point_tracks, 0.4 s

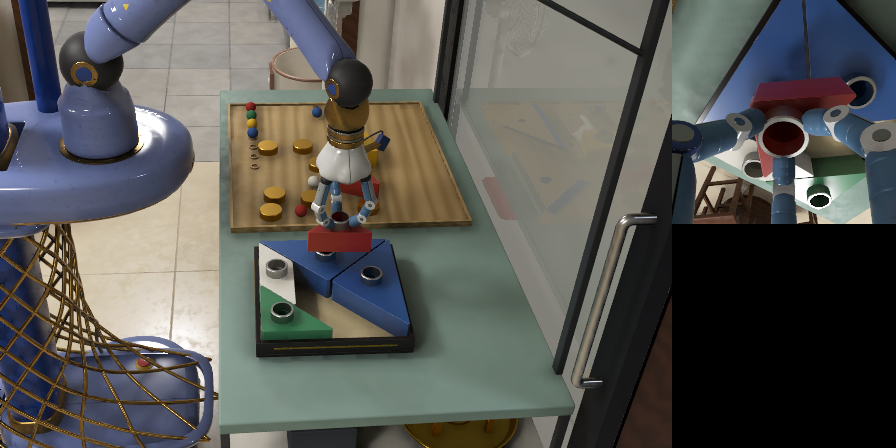R 7 -13 1430, -5 81 58, 22 57 -79, 31, tips 0 -24 146, 20 12 146, -20 12 146. Base. Camera 1796, 5 -82 -58
0: (343.1, 155.2, 1.360)
1: (336.0, 207.1, 1.450)
2: (342.8, 223.9, 1.410)
3: (0.000, -0.024, 0.146)
4: (0.020, 0.012, 0.146)
5: (-0.020, 0.012, 0.146)
base: (0.000, 0.000, 0.000)

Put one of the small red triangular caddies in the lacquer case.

0: (364.1, 190.2, 1.286)
1: (356.9, 245.5, 1.369)
2: (362.4, 258.8, 1.341)
3: (0.000, -0.006, 0.138)
4: (-0.002, -0.002, 0.133)
5: (0.001, -0.001, 0.134)
